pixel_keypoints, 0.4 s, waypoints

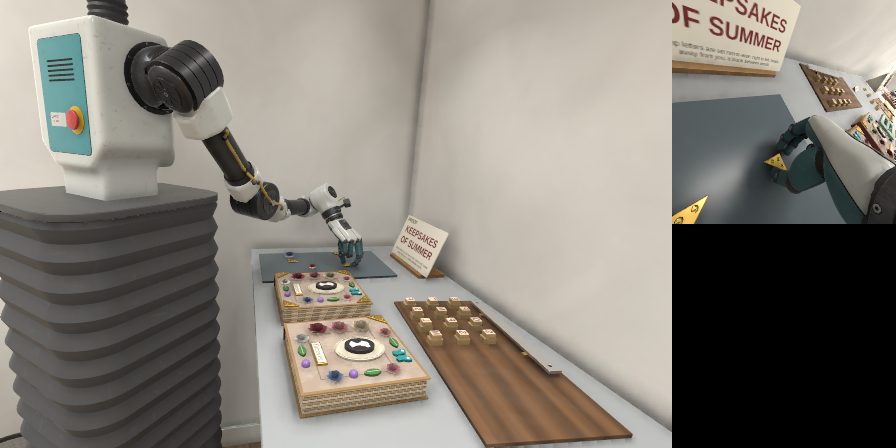R 41 120 1137, -5 97 23, 77 19 -61, 26, tips 15 27 125, 24 68 125, 6 67 126, -10 40 66, -21 39 59. Base. Camera 398, 5 -97 -23

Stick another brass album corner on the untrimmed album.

R514501501507552498516556504t500506500i500495500m500495500l501500500 B500500500
